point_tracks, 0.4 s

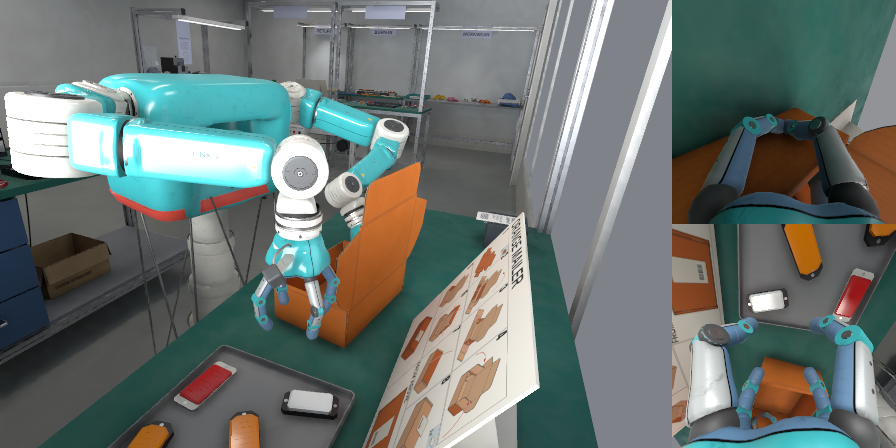R -55 127 566, -5 93 37, -52 -35 78, 75, tips 0 -44 123, 44 0 124, 0 44 123, -44 0 123. L 116 110 925, 46 89 -5, 88 -46 11, 12, tips 0 5 120, 6 0 120, 0 -20 119, -19 0 121. Base. Camera 475, 5 -93 -37
0: (297.7, 234.9, 0.521)
1: (311.9, 330.5, 0.528)
2: (282.4, 295.6, 0.603)
3: (0.000, -0.044, 0.123)
4: (0.044, 0.000, 0.124)
5: (0.000, 0.044, 0.123)
6: (-0.044, 0.000, 0.123)
10: (360.9, 224.5, 0.931)
11: (390.7, 266.9, 0.927)
12: (378.9, 273.3, 0.924)
13: (0.000, 0.005, 0.120)
14: (0.006, 0.000, 0.120)
15: (0.000, -0.020, 0.119)
16: (-0.019, 0.000, 0.121)
base: (0.000, 0.000, 0.000)

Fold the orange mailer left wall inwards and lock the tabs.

0: (314.7, 261.9, 0.495)
1: (334.4, 360.2, 0.506)
2: (292.6, 323.5, 0.573)
4: (0.044, 0.000, 0.123)
6: (-0.044, 0.000, 0.124)
10: (361.0, 224.7, 0.932)
11: (388.6, 268.3, 0.927)
12: (381.1, 272.3, 0.924)
13: (0.001, -0.011, 0.108)
14: (-0.019, 0.000, 0.097)
15: (0.003, -0.003, 0.109)
16: (0.008, 0.000, 0.104)
